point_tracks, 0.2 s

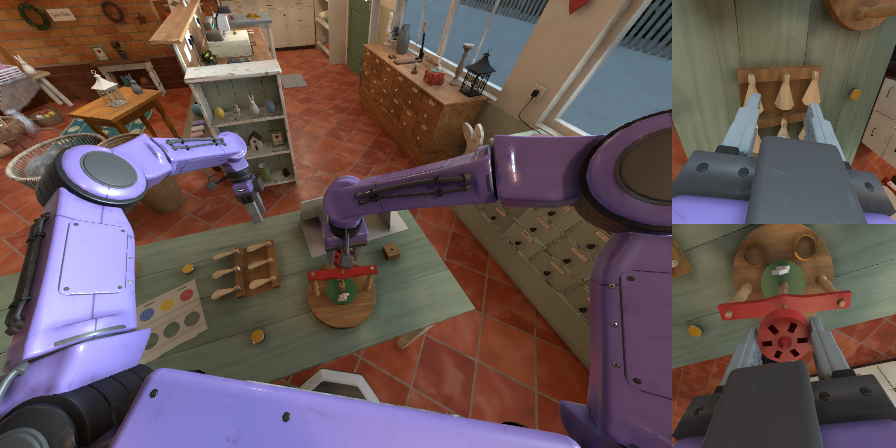R 19 84 577, 0 62 78, 98 -15 12, 54. L -249 -31 725, 21 82 53, 13 51 -85, 50. Base. Camera 1530, 0 -62 -78
0: (343.8, 227.1, 0.483)
1: (328.1, 257.9, 0.572)
2: (356.3, 253.1, 0.581)
10: (242.2, 179.1, 0.661)
11: (256.2, 218.9, 0.695)
12: (259.7, 208.5, 0.755)
base: (0.000, 0.000, 0.000)

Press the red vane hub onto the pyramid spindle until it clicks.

0: (343.7, 226.9, 0.481)
1: (329.9, 257.5, 0.571)
2: (354.5, 253.3, 0.578)
10: (242.1, 179.2, 0.660)
11: (256.1, 219.0, 0.694)
12: (259.6, 208.5, 0.754)
